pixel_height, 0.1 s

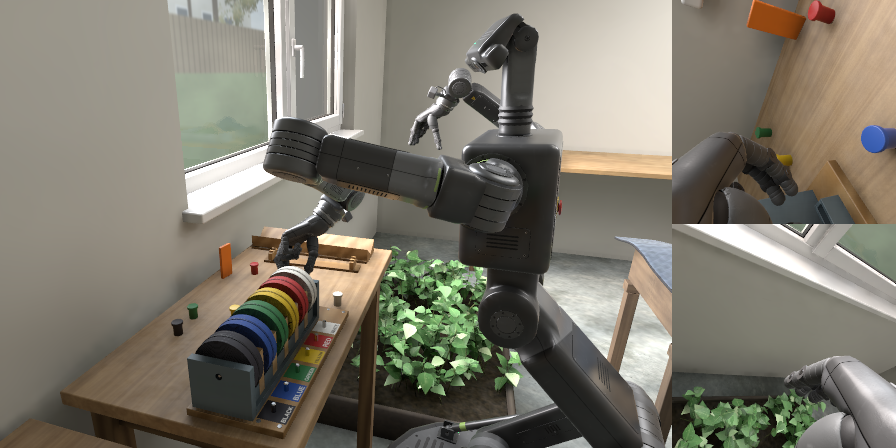R 299 230 1480, 0 100 0, -62 0 78, 96, tips 15 -12 123, 21 106 124, 4 106 125, -13 107 122, -28 104 102. L -85 446 927, -7 82 -57, 97 -8 -23, 22, tips 15 -28 125, 23 -65 125, 6 -65 125, -10 -40 66, -21 -39 59. Base. Camera 534, 0 33 94, 100 -1 0

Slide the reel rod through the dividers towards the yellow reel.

R424143305500500500500 L293277088499500500500t499500500i500500500m500500500r500500500l499500500 B500500500
